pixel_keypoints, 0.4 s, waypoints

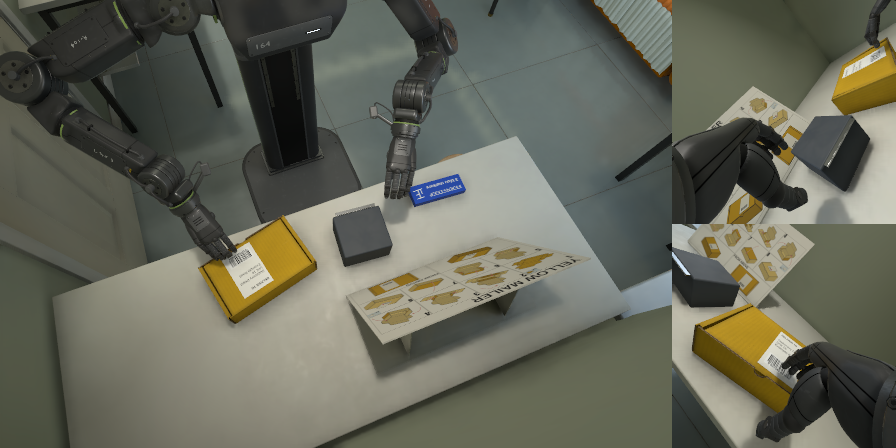R -263 31 947, 12 35 93, 57 74 -36, 70, tips 13 -2 104, 18 81 106, 3 81 105, -11 81 102, -23 79 90. L 127 -91 950, -5 68 73, 16 -72 68, 53, tips 13 -6 104, 17 -72 106, 3 -72 105, -11 -72 102, -23 -74 91. Base. Camera 1740, 0 -39 -92

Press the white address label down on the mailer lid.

R370497522381500520401546521t500500500i500500500m500500500r500500500l499502499 L561377500554427498551454503t500500501i500500500m500501500r500500500l500499500 B500500500
